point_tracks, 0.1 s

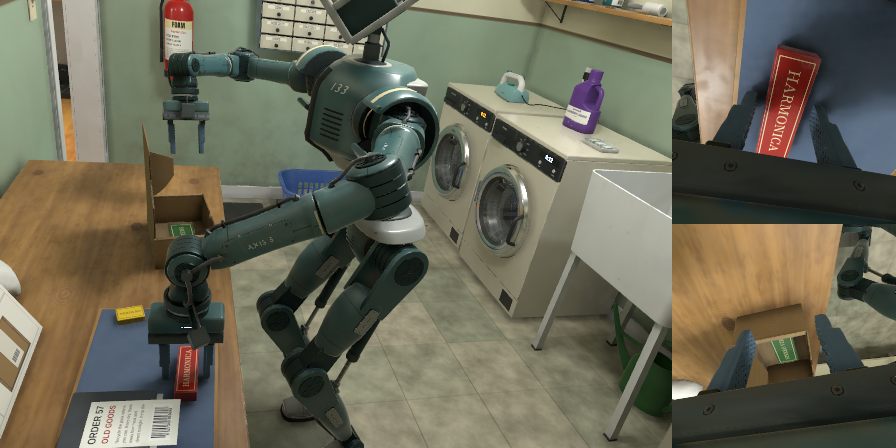R -384 -194 1379, 0 99 16, 92 -6 39, 60. L -243 239 870, -14 88 45, -97 -3 -23, 52. Base. Camera 1463, 14 -88 -45
0: (184.4, 100.5, 1.359)
1: (170.3, 148.2, 1.363)
2: (202.0, 148.0, 1.394)
10: (186.7, 309.6, 0.817)
11: (162.5, 370.0, 0.862)
12: (208.5, 368.7, 0.879)
base: (0.000, 0.000, 0.000)

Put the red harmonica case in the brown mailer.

10: (186.7, 309.1, 0.816)
11: (169.9, 369.3, 0.864)
12: (201.4, 368.4, 0.876)
